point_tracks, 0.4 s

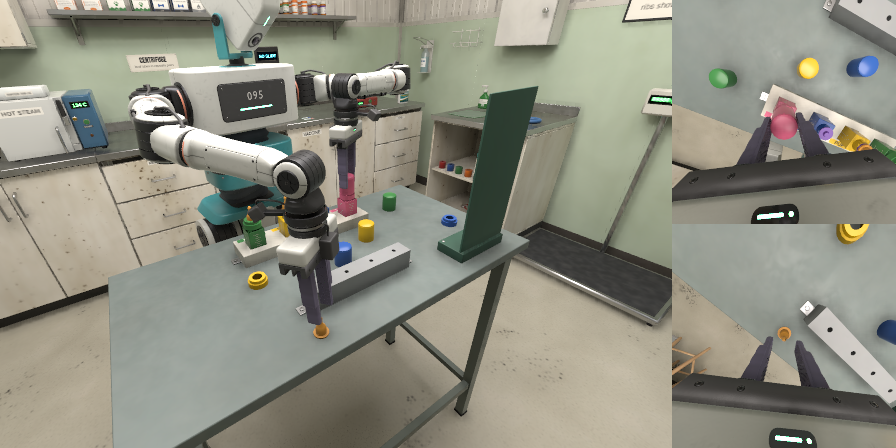R -29 155 581, 9 88 46, 38 -46 80, 41. L 33 -128 930, 3 87 49, -41 46 -79, 45. Base. Camera 485, -3 -87 -49
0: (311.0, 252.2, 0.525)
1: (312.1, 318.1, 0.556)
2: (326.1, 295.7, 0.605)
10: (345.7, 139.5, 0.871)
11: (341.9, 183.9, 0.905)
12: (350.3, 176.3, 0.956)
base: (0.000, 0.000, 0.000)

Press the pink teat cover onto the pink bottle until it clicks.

10: (345.8, 143.3, 0.876)
11: (342.9, 186.5, 0.915)
12: (349.5, 180.3, 0.956)
